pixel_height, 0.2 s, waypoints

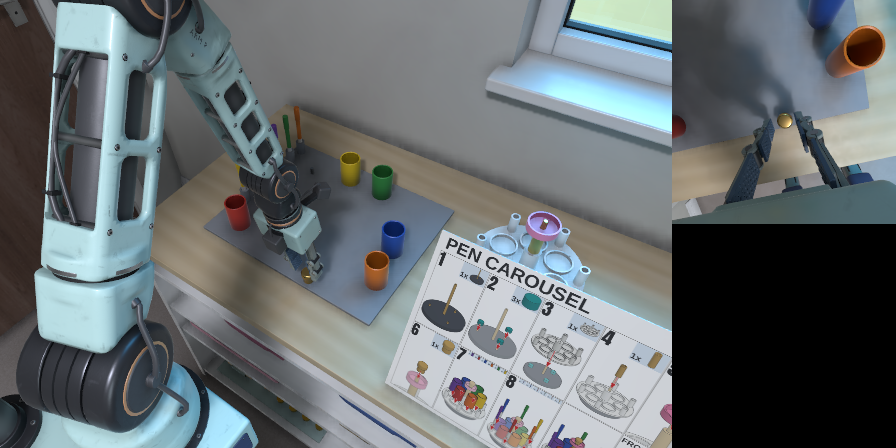R -88 763 578, 10 98 14, 83 -1 -57, 38. Base. Camera 822, -3 74 67, 100 4 0

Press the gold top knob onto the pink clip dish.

R305268049500500500500 B500500500
